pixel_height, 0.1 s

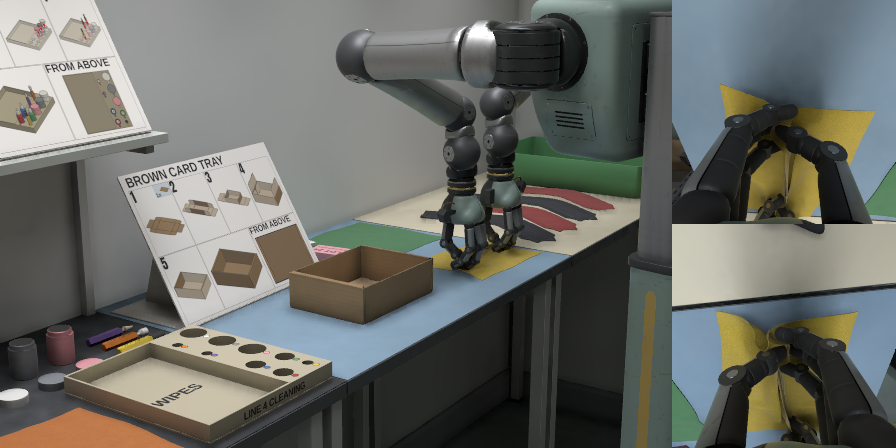R 357 628 2260, 2 100 -1, 80 -2 -61, 0, tips 0 -6 143, 23 0 143, 0 12 147, -23 0 143. L 257 628 2122, 2 100 -3, -79 3 61, 0, tips 0 -1 139, 23 5 140, 0 -15 147, -23 -2 143. Base. Camera 646, 0 25 97, 100 1 0

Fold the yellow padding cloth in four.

R499243016500500500500t500516491i500499499m500485495r500498499 L461261017t500482487i500501500m500523491r500508496 B500500500
